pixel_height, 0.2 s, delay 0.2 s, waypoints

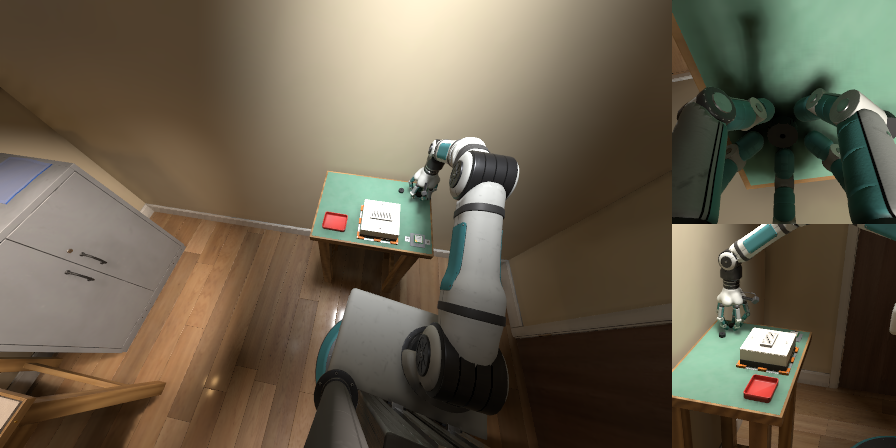R 383 817 645, 0 100 0, -26 0 97, 37, tips 0 -26 146, 26 -8 147, 16 21 147, -15 22 146, -25 -8 147. Camera 834, 0 86 51, 100 0 0

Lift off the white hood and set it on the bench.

R417190058500486501528t500484500i515495500m509513500r490512500l485495500
